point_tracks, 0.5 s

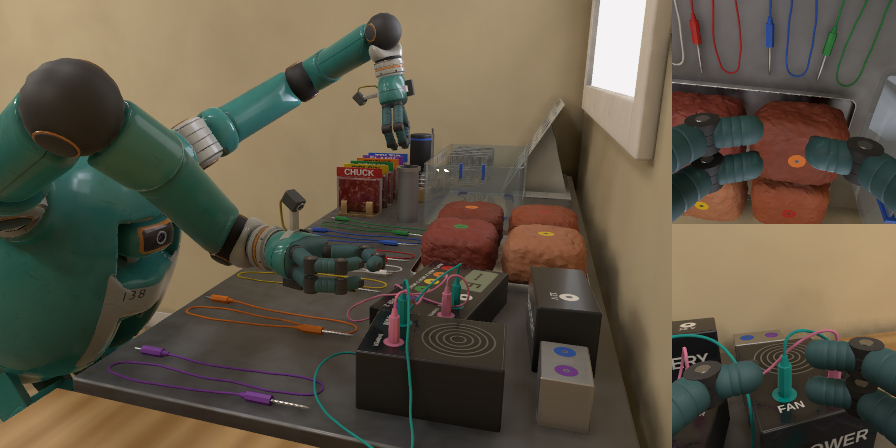R 41 55 652, 81 14 -57, -59 17 -79, 23, tips 0 -20 129, 12 19 130, -12 19 130. L 136 -154 1139, 18 97 14, 32 -20 93, 22, tips 0 20 130, 12 -19 131, -12 -19 131. Base. Camera 346, -1 -97 -26
0: (292.0, 252.1, 0.721)
1: (379.6, 265.3, 0.669)
2: (360.1, 273.9, 0.636)
3: (0.000, -0.020, 0.129)
4: (0.012, 0.019, 0.130)
5: (-0.012, 0.019, 0.130)
10: (391.8, 88.8, 1.121)
11: (403.6, 147.2, 1.158)
12: (399.3, 148.6, 1.119)
13: (0.000, 0.020, 0.130)
14: (0.012, -0.019, 0.131)
15: (-0.012, -0.019, 0.131)
base: (0.000, 0.000, 0.000)

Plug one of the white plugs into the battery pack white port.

0: (261.9, 232.7, 0.717)
1: (355.9, 237.6, 0.700)
2: (345.5, 254.3, 0.664)
3: (0.000, -0.021, 0.130)
4: (0.012, 0.020, 0.130)
5: (-0.012, 0.020, 0.131)
10: (391.9, 89.0, 1.121)
11: (403.7, 147.3, 1.158)
12: (399.4, 148.8, 1.119)
13: (0.000, 0.021, 0.130)
